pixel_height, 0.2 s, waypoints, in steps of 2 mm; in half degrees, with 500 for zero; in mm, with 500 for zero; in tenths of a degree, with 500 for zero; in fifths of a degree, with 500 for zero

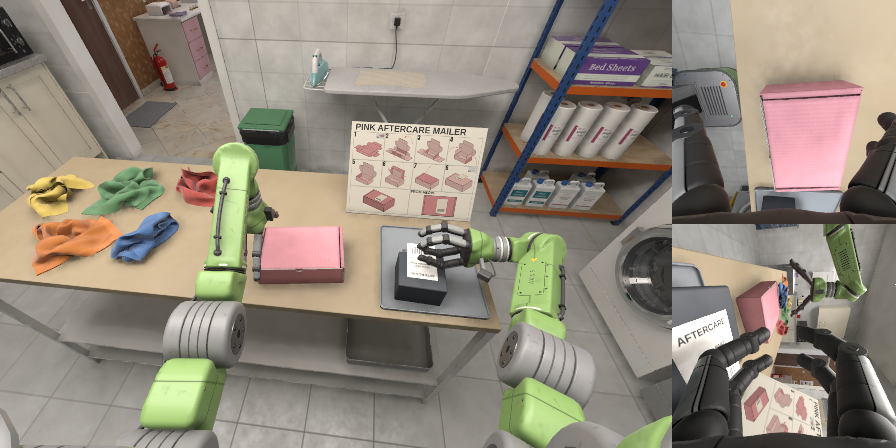R 213 538 438, -98 14 17, -14 -99 3, 29, tips 18 -22 146, 18 22 147, -18 22 147, -18 -22 146. L -193 571 465, 0 100 0, 7 0 100, 126, tips 18 100 127, 18 -98 133, -18 -102 129, -18 102 129. Base. Head 0 46. Camera 1517, 0 72 69, 100 0 0

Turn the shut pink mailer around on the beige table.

R423245490500500500501t500500500i500500500m500501500r500500500 L260245474t500501499i500496495m500499499r500500499 B522448516
